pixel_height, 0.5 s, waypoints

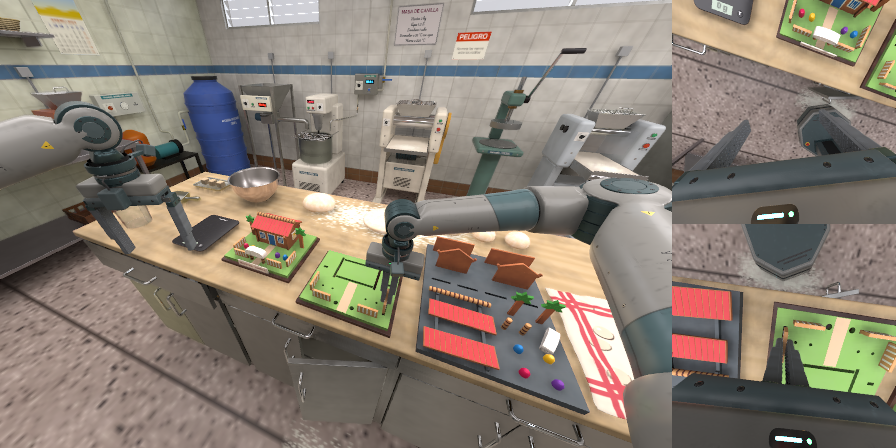R 141 524 391, 0 100 -1, -93 1 37, 6. L -409 341 397, 0 100 0, 100 0 9, 128. Base. Camera 593, 0 58 82, 100 0 0

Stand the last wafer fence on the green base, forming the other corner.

R386297065501500501494 L159244252500500500500 B500500500
